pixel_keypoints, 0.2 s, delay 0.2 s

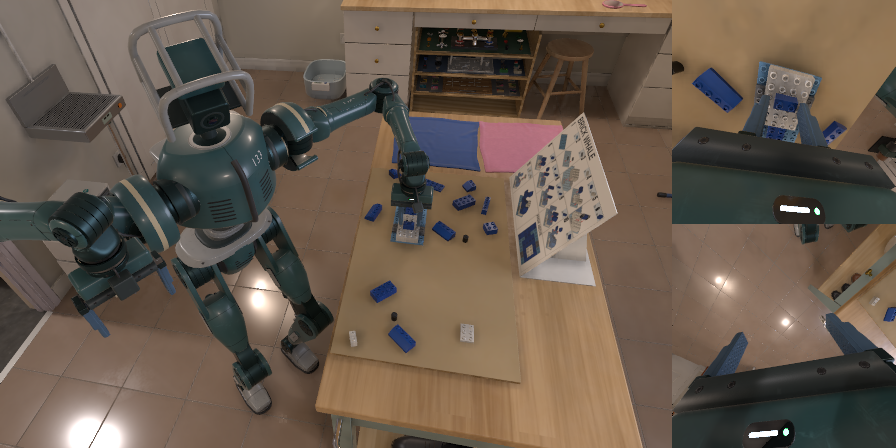R -337 141 770, 5 70 71, 74 -51 45, 110. L 214 -10 1317, 6 70 72, -98 -10 17, 40. Base. Camera 1008, -5 -70 -71

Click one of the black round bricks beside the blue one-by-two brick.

R273555500 L604443475590492472608489482 B500500500
